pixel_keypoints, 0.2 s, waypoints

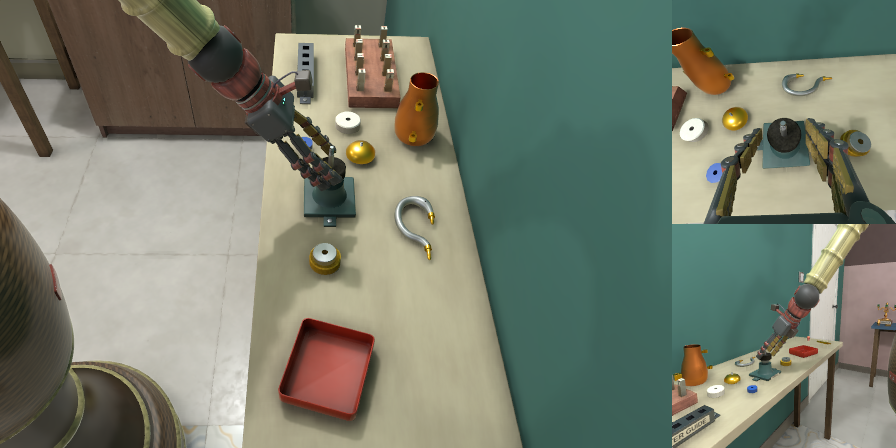R -17 -112 991, 59 51 63, 0 78 -63, 70. Camera 799, 4 -63 -78

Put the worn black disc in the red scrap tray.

R446344500489387492488425508
